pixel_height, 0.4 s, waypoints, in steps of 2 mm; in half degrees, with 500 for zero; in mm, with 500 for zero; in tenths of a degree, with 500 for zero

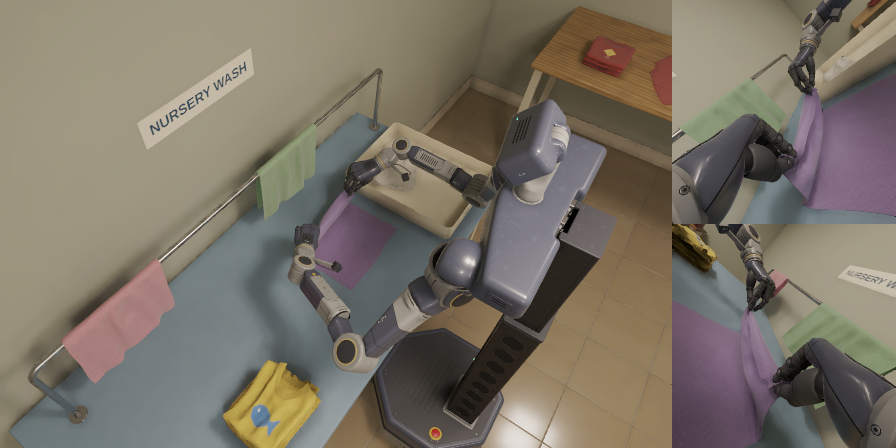R 85 1297 1155, -48 87 -12, -75 -48 -45, 0, tips 14 37 125, 23 48 125, 5 49 127, -10 43 56, -22 41 51. L -46 1295 939, -5 87 50, -15 49 -86, 0, tips 16 -41 124, 25 -48 125, 3 -46 125, -10 -43 56, -22 -42 51. Base. Camera 2218, 2 79 61, 100 -3 0

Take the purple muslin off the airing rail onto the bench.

R372213428489493489500t503521492i497491496m500489494r500500500l501499501 L336264429492508485501t500484494i496509496m502507496r500500500l500500500 B500500500
